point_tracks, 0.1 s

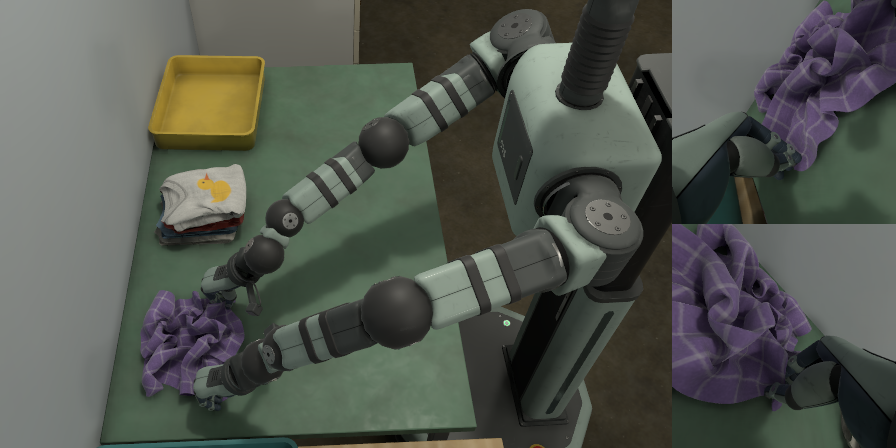R -224 158 1312, 0 62 79, -99 -13 11, 0, tips 12 30 105, 18 41 105, 4 41 106, -10 38 102. L -209 307 1196, 0 62 79, 99 8 -6, 0, tips 11 -41 104, 18 -38 104, 4 -40 105, -11 -38 102. Base. Camera 1920, -1 -62 -79
0: (212.7, 269.1, 1.217)
1: (226.5, 304.1, 1.311)
2: (216.7, 302.6, 1.313)
3: (0.012, 0.030, 0.105)
4: (0.018, 0.041, 0.105)
5: (0.004, 0.041, 0.106)
6: (-0.010, 0.038, 0.102)
10: (208.7, 363.4, 1.101)
11: (224.0, 394.2, 1.195)
12: (213.0, 393.1, 1.196)
13: (0.011, -0.041, 0.104)
14: (0.018, -0.038, 0.104)
15: (0.004, -0.040, 0.105)
16: (-0.011, -0.038, 0.102)
base: (0.000, 0.000, 0.000)

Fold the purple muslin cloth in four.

0: (213.0, 269.5, 1.219)
1: (226.7, 304.3, 1.313)
2: (216.9, 302.8, 1.315)
3: (0.017, 0.065, 0.087)
4: (0.015, 0.021, 0.095)
5: (0.004, 0.031, 0.100)
10: (208.6, 363.7, 1.102)
11: (223.8, 394.4, 1.196)
12: (212.9, 393.3, 1.197)
13: (0.017, -0.069, 0.086)
14: (0.015, -0.020, 0.094)
15: (0.004, -0.031, 0.100)
16: (-0.010, -0.038, 0.102)
